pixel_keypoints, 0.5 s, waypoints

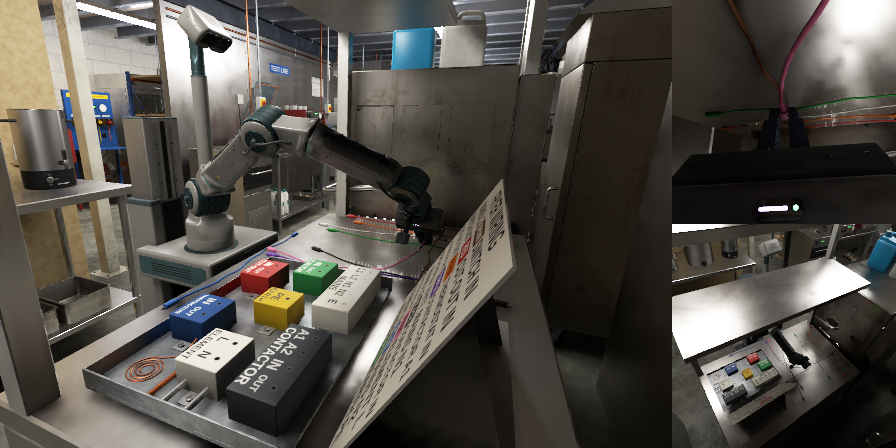R 236 39 955, 34 54 77, -87 -14 48, 11. Base. Camera 356, 1 -96 -28

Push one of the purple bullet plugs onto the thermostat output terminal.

R577483547571517562564517545 B500500500
